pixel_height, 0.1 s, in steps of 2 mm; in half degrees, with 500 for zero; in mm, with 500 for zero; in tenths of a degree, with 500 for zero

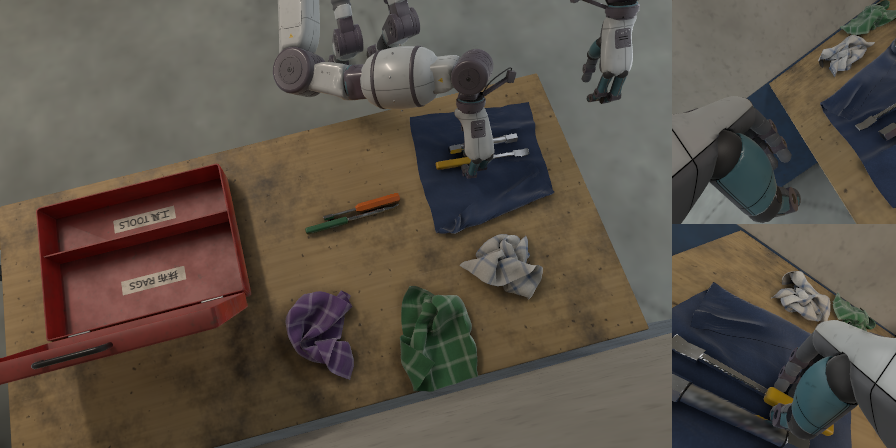R 303 1198 539, -1 100 1, 14 1 -99, 16, tips 21 39 153, 30 75 154, 6 76 154. L 582 1086 679, 1 100 -8, -16 8 98, 36, tips 21 -30 153, 30 -86 155, 6 -86 154. Base. Camera 2020, -3 96 29, 100 4 0

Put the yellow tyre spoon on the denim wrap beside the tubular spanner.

R469158411500500500501t500500500i501501500m500501500 L591085467t500500500i500500500m500499500
